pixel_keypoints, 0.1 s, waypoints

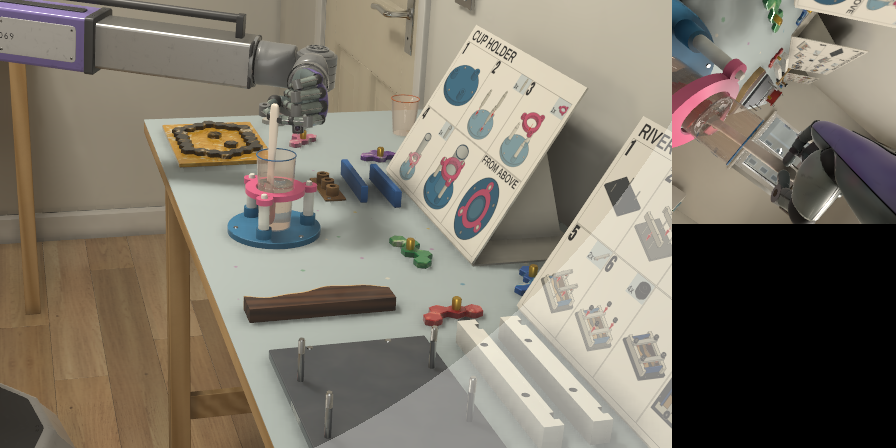R -96 -156 1642, -70 25 -66, 71 29 -64, 0, tips 17 37 104, 19 58 104, 7 33 70, -8 29 64, -17 31 56. Base. Camera 659, 4 -93 -37

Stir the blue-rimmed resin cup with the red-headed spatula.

R503316506441335507452340506t500502498i501494497m500500500r500500499l501500501 B500501500
